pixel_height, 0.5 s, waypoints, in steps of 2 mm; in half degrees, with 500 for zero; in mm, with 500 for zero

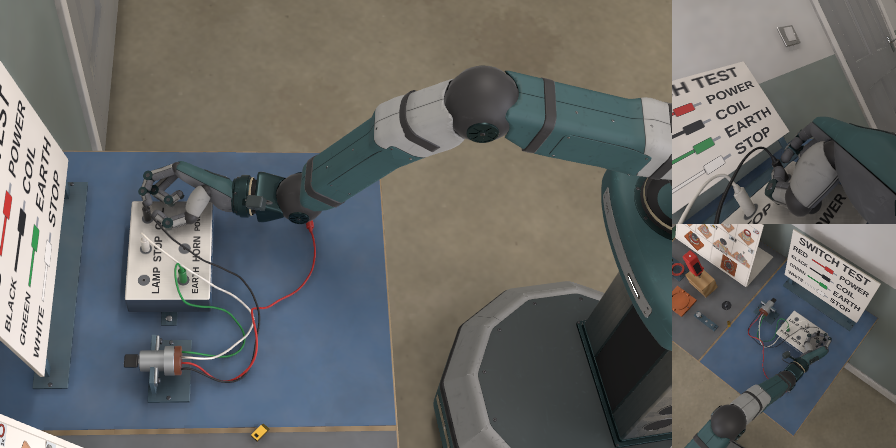R -205 1364 796, -81 26 -52, -57 -17 80, 5, tips 21 32 107, 19 59 108, 7 45 63. Camera 2285, 5 87 50, 100 -6 0

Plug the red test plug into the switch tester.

R215190479560489467511t497493499i498510499m499499510
